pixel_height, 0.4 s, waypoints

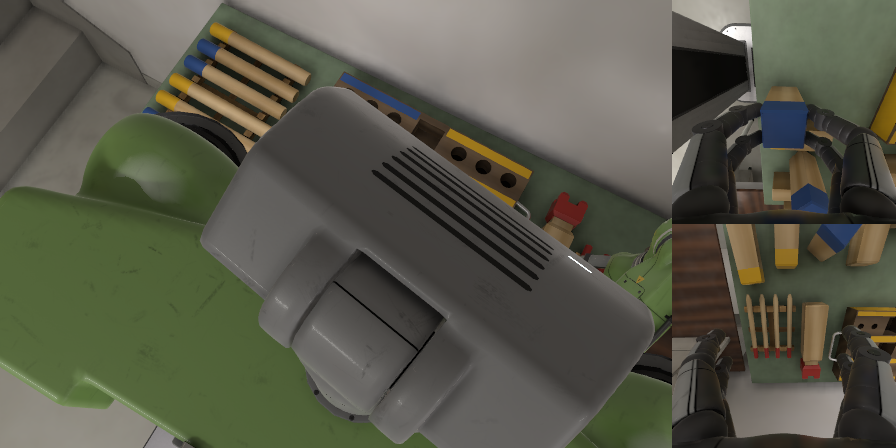R 414 978 197, 0 100 0, -87 0 49, 126, tips 18 -74 147, 18 74 147, -18 74 147, -18 -74 147. L 94 1089 146, 0 100 0, 49 0 87, 43, tips 19 29 146, 18 -29 146, -18 -29 146, -18 29 146. Base. Camera 1199, -1 95 31, 100 2 0

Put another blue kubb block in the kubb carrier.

R607295221 L401333143500500500484t500476492i500533487m500533487r500467487 B500500500
